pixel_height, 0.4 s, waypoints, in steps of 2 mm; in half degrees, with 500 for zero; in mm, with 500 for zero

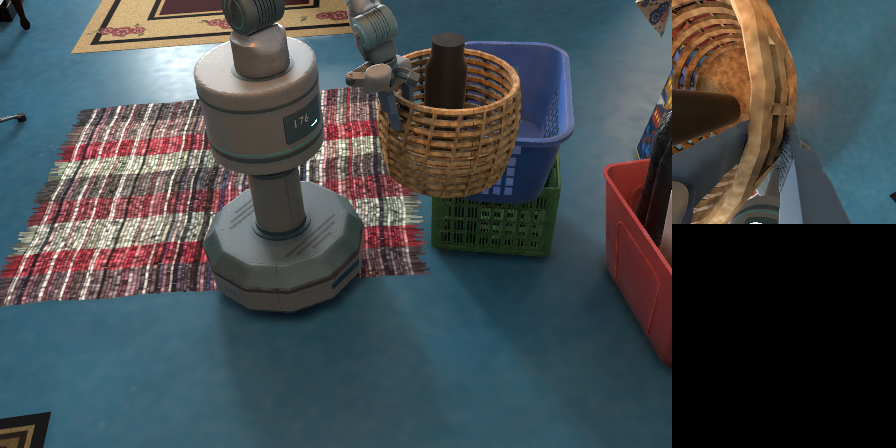R 73 908 1386, 18 98 2, -77 15 -61, 20. Camera 1694, -5 66 75, 100 8 0

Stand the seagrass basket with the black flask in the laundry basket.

R455095403506463494480
